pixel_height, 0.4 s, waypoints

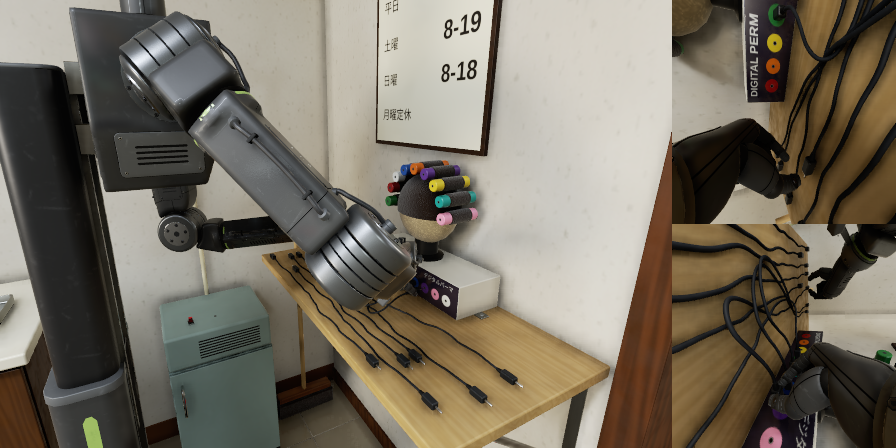R 166 407 791, 61 73 30, -45 0 89, 3, tips 14 27 104, 13 50 105, 5 37 56, -8 35 50, -18 34 45. L -39 404 998, -31 73 61, -89 0 -45, 10, tips 13 -23 105, 12 -55 105, 6 -37 62, -9 -34 56, -18 -33 49. Base. Camera 444, -1 29 96, 100 2 0

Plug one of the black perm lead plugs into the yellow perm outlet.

R412288037500499500497t501505499i501496499m500500500r500500500l500500500 L324264016500499500499t501501500i500500500m500500499r500500500l499500499 B500500500
